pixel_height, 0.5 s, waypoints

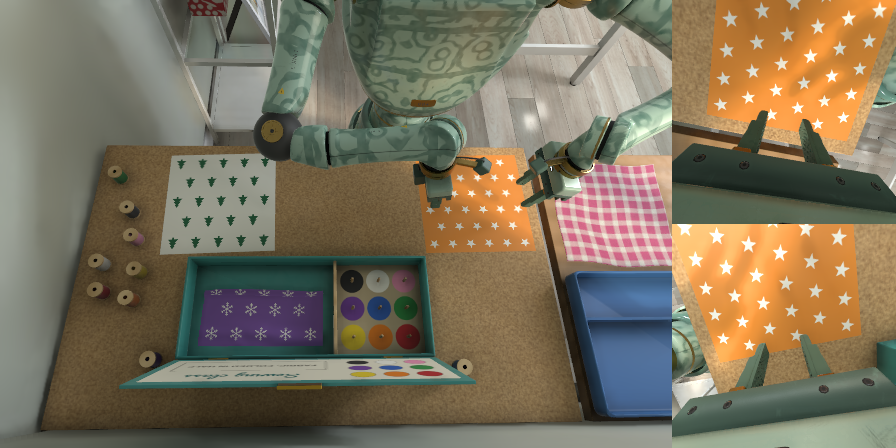R 241 791 392, 20 98 0, 4 -1 -100, 45. L 450 790 397, -22 98 -1, -2 0 100, 45. Base. Camera 842, 3 93 37, 100 -3 0

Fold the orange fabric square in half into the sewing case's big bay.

R430198014500500500500 L518197015500500500500 B500500500
